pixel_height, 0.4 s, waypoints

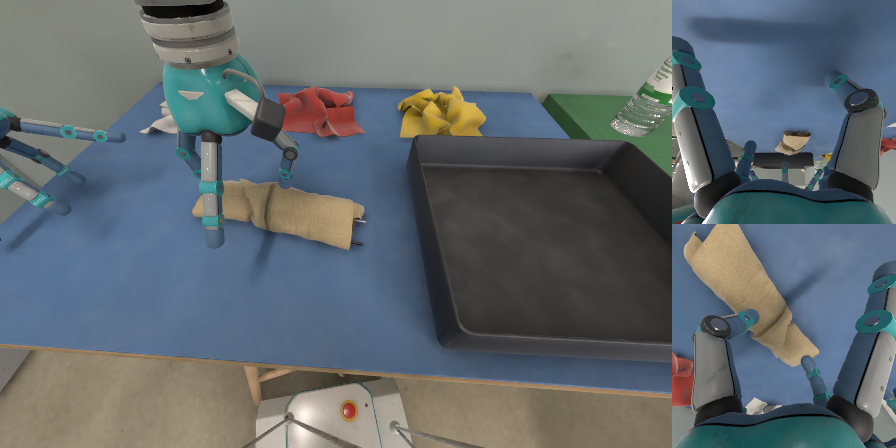R -104 201 227, 1 100 -1, -100 1 4, 69, tips 0 -43 124, 96 0 109, 0 39 124, -96 0 108. L -351 234 241, 46 89 -3, -57 33 75, 109, tips 0 62 123, 96 0 108, 0 -61 123, -94 0 111. Base. Head -9 52. Camera 280, 0 79 62, 100 0 0

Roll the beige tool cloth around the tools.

R247193055501519500493t500506500i500500500m500498500r500500501 L067189045500500500501t500500500i500500501m500500500r498500498 B500500500
